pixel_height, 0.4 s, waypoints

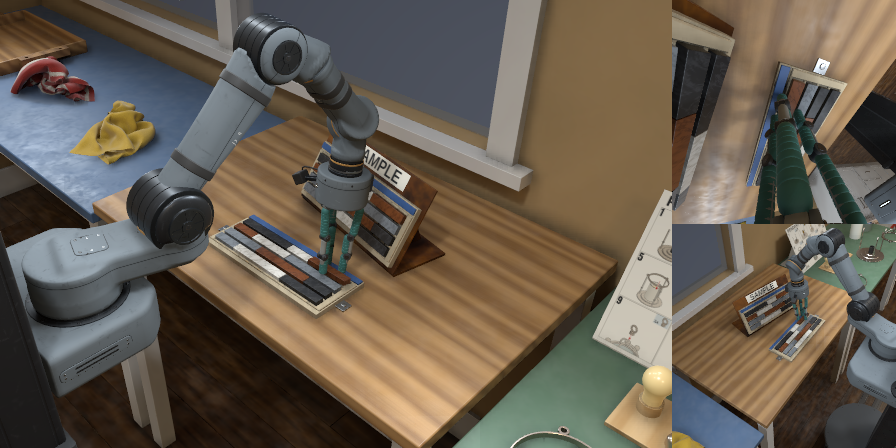R 2 840 1084, -12 98 -13, 28 -9 -96, 29. Base. Camera 875, 1 57 82, 100 -1 0

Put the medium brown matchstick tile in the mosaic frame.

R331262035500500500510
